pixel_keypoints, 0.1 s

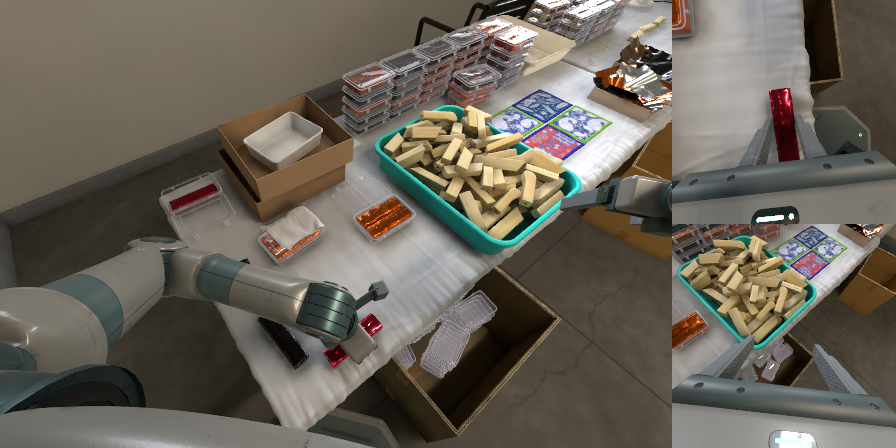R 489 -24 582, 16 4 99, 96 23 -17, 108. L 42 241 683, 21 44 87, 63 62 -47, 41. Base. Head 13 53. Camera 732, 0 -60 -80

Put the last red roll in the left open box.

R817470500726468500802491500 L497624456519657464501627462 B500500500
